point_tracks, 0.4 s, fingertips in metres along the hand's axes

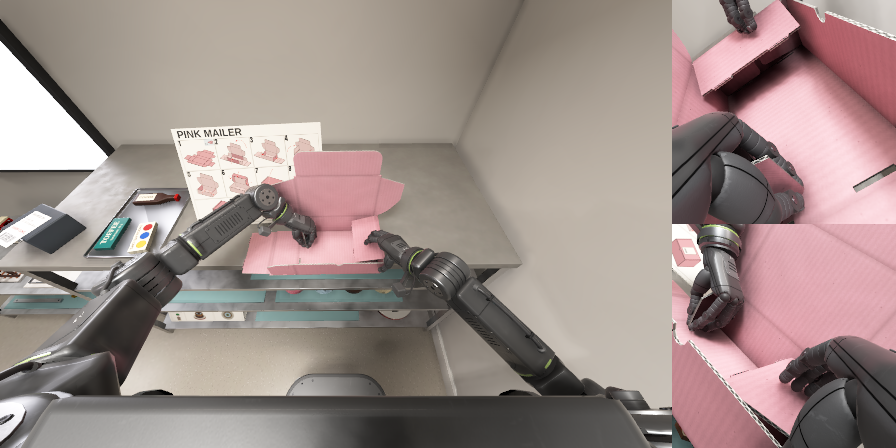R 103 83 599, -31 39 87, -38 -89 26, 67, tips 13 0 104, 18 78 105, 4 80 105, -9 82 101, -24 80 90. L -91 63 689, 1 73 68, -100 7 -6, 0, tips 12 -32 103, 18 -42 104, 2 -40 103, -9 -38 101, -23 -44 91. Base. Head 0 52. Camera 1452, 0 -62 -78
0: (398.6, 239.7, 0.495)
1: (380.7, 269.4, 0.588)
2: (366.8, 239.5, 0.610)
3 thumb: (0.013, 0.000, 0.104)
4 index: (0.018, 0.078, 0.105)
5 middle: (0.004, 0.080, 0.105)
6 ring: (-0.009, 0.082, 0.101)
7 little: (-0.024, 0.080, 0.090)
10: (301.1, 214.0, 0.606)
11: (302.2, 243.8, 0.688)
12: (308.7, 243.3, 0.689)
13 thumb: (0.012, -0.032, 0.103)
14 index: (0.018, -0.042, 0.104)
15 middle: (0.002, -0.040, 0.103)
16 ring: (-0.009, -0.038, 0.101)
17 little: (-0.023, -0.044, 0.091)
base: (0.000, 0.000, 0.000)
head: (0.001, 0.902)

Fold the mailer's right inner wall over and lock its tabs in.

0: (389.2, 235.6, 0.521)
1: (382.5, 270.3, 0.603)
2: (364.1, 245.0, 0.636)
3 thumb: (0.012, 0.000, 0.104)
5 middle: (0.003, 0.079, 0.105)
6 ring: (-0.011, 0.077, 0.103)
7 little: (-0.023, 0.080, 0.089)
10: (301.5, 217.3, 0.617)
11: (302.5, 246.9, 0.697)
12: (309.0, 246.4, 0.698)
13 thumb: (0.018, -0.065, 0.084)
14 index: (0.016, -0.025, 0.095)
15 middle: (0.005, -0.034, 0.100)
16 ring: (-0.009, -0.036, 0.100)
